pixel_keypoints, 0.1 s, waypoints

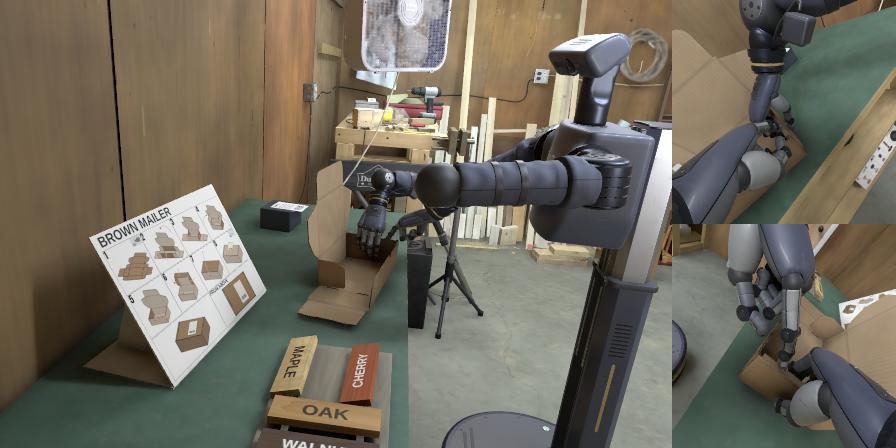R 117 82 1510, -6 95 31, -28 28 -92, 6, tips 14 37 124, 21 58 125, 4 58 125, -13 58 122, -28 57 109. L 211 67 1438, -10 92 37, 87 26 -41, 0, tips 33 -78 95, 29 -121 116, 5 -40 64, -10 -37 59, -22 -37 55. Base. Camera 579, 6 -95 -31

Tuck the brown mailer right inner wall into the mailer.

R539483502537538499536542504t504520492i499489496m500495498r500499500l500499500 L574484508576546499569544500t500500500i495536511m500500500r500500500l500500500 B500500500
